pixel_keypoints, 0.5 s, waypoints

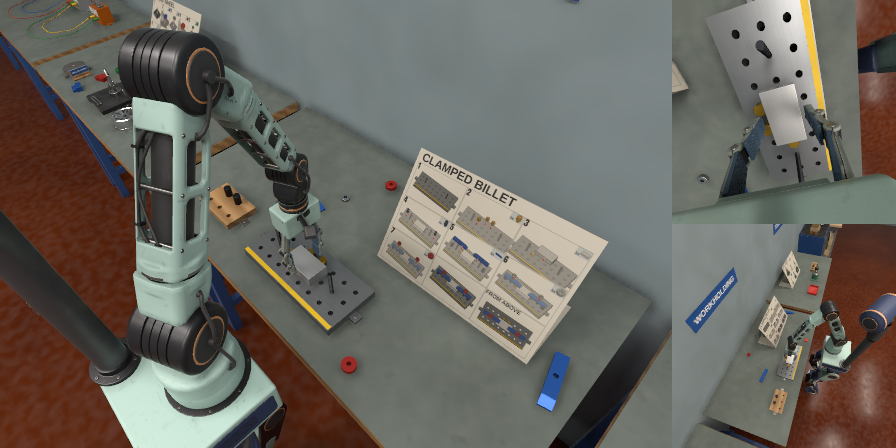R -78 81 1037, 7 69 72, -74 52 -42, 70. Base. Camera 869, -7 -68 -73

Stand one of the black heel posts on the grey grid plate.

R448455467465500464446519477
